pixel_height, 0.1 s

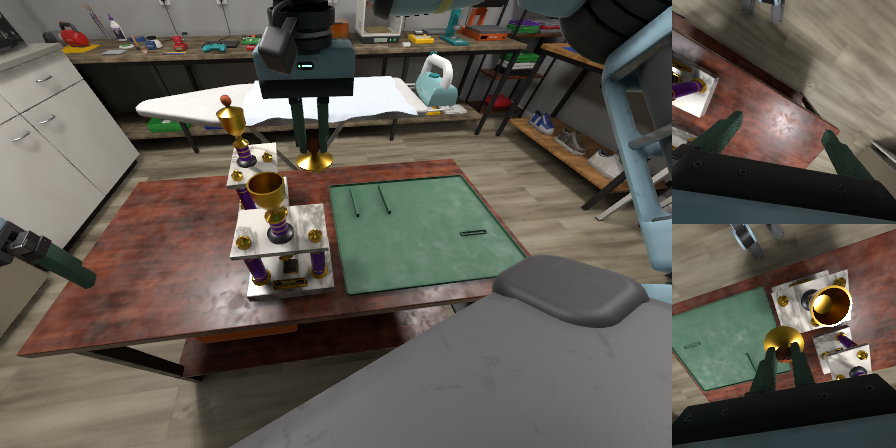R -35 180 320, 1 100 0, -100 1 -7, 20. L -387 270 113, 0 100 0, -90 0 -44, 110. Base. Head -26 49. Camera 516, 0 76 65, 100 0 0

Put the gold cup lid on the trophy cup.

R280136358500500500495 L024296246500500500500 B500500500
